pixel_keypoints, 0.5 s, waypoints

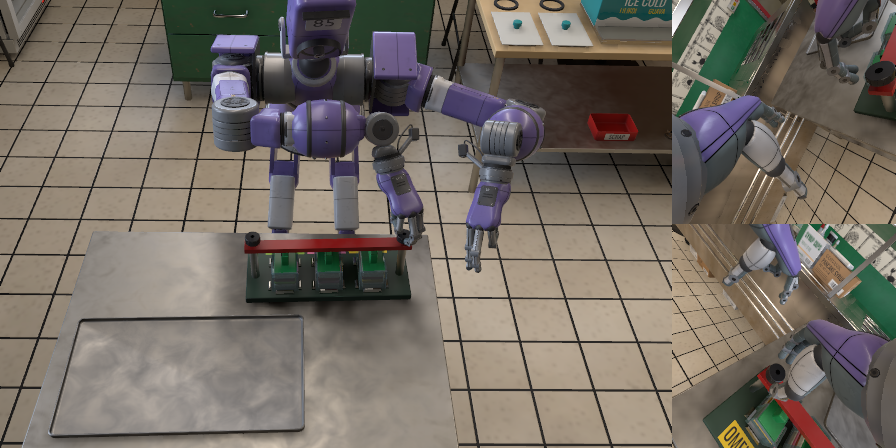R 143 11 1481, -3 71 70, 44 64 -63, 43, tips 15 18 124, 24 76 126, 7 75 125, -10 40 66. L 298 46 1429, 19 78 60, 46 -61 65, 96, tips 15 12 123, 24 -106 124, 6 -106 125, -10 -40 66. Base. Camera 2019, 3 -71 -70

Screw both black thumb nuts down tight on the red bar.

R541430486526487480549503493t500500500i500501500m500500500r500500500 L622454500623500501628544509t500481501i500521501m500518500r500500500 B500500500
